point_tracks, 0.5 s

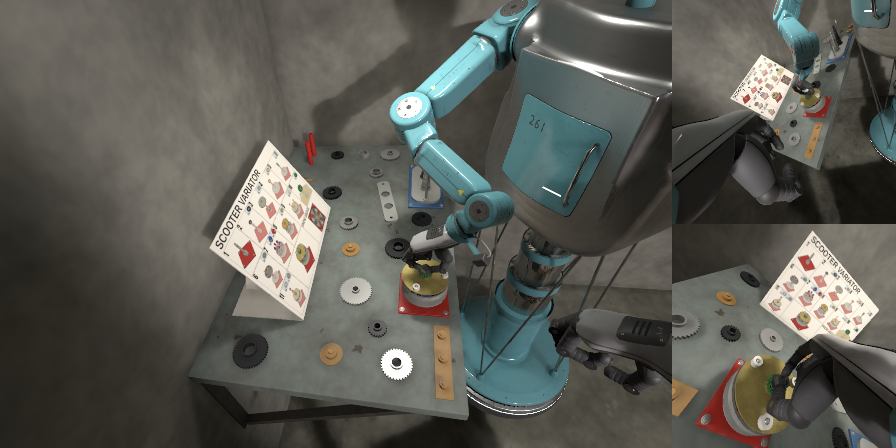R 209 107 810, 12 72 68, -93 -16 33, 8, tips 18 30 107, 19 61 109, 7 45 63. L 323 183 443, 12 72 68, 71 42 -57, 14, tips 17 -27 106, 17 -68 108, 6 -44 74. Base. Camera 757, -12 -72 -69
0: (427.7, 232.7, 0.728)
1: (430.4, 270.0, 0.805)
2: (418.4, 267.6, 0.814)
3: (0.018, 0.030, 0.107)
4: (0.019, 0.061, 0.109)
5: (0.007, 0.045, 0.063)
10: (631.5, 315.8, 0.361)
11: (602.8, 375.1, 0.433)
12: (572.8, 357.4, 0.453)
13: (0.017, -0.027, 0.106)
14: (0.017, -0.068, 0.108)
15: (0.006, -0.044, 0.074)
base: (0.000, 0.000, 0.000)

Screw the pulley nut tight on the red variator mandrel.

0: (426.6, 233.8, 0.727)
1: (430.3, 267.1, 0.812)
2: (416.7, 272.4, 0.806)
3: (0.017, 0.026, 0.107)
4: (0.017, 0.068, 0.108)
5: (0.007, 0.044, 0.068)
10: (631.5, 315.8, 0.361)
11: (603.1, 375.2, 0.433)
12: (572.5, 357.3, 0.453)
13: (0.017, -0.026, 0.107)
14: (0.017, -0.068, 0.107)
